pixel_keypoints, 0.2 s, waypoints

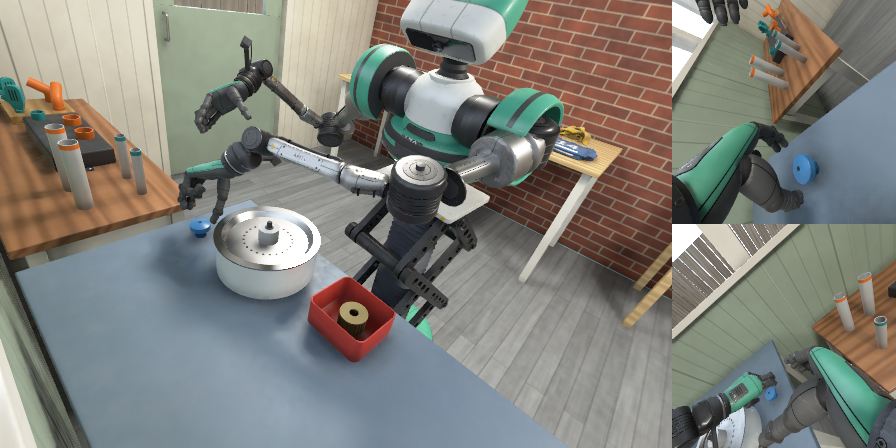R -280 -263 877, 21 84 -49, -98 17 -13, 96, tips 15 -12 123, 21 106 124, 4 106 125, -13 107 122, -28 104 102. L -308 -30 801, -36 92 16, 86 39 -32, 65, tips 15 -6 125, 24 -87 125, 6 -87 125, -10 -40 66, -22 -39 59. Camera 533, 16 -82 -55

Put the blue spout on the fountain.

R385295500 L380413510378497512353477508t500496500i500505500m500505500r500500499l500500500
